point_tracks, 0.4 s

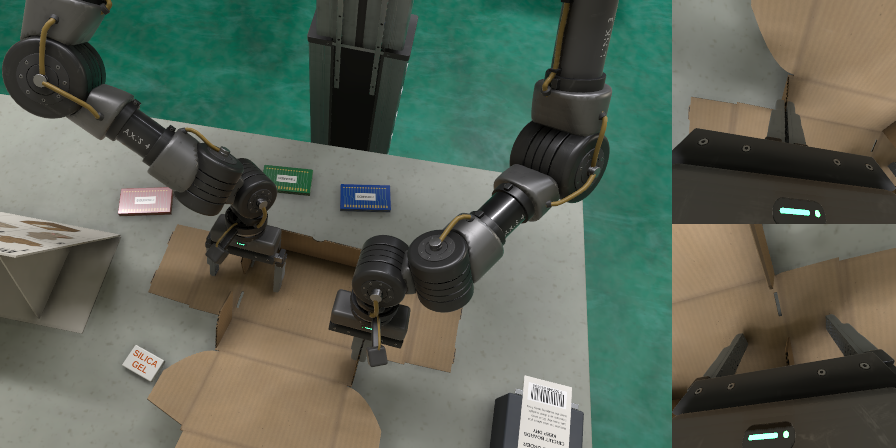R -165 95 973, -12 73 67, -97 -24 8, 110. L 39 206 857, -11 69 71, -97 -24 8, 2. Base. Camera 943, 3 -43 -90
0: (245.5, 227.7, 0.892)
1: (279.0, 283.8, 0.968)
2: (211.3, 266.4, 0.979)
10: (371.1, 308.1, 0.771)
11: (352.4, 349.3, 0.858)
12: (365.6, 352.8, 0.856)
base: (0.000, 0.000, 0.000)

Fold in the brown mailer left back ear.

0: (244.5, 230.7, 0.903)
1: (278.7, 285.7, 0.978)
2: (211.6, 269.2, 0.990)
10: (379.0, 271.3, 0.816)
11: (358.6, 325.1, 0.884)
12: (370.3, 328.1, 0.882)
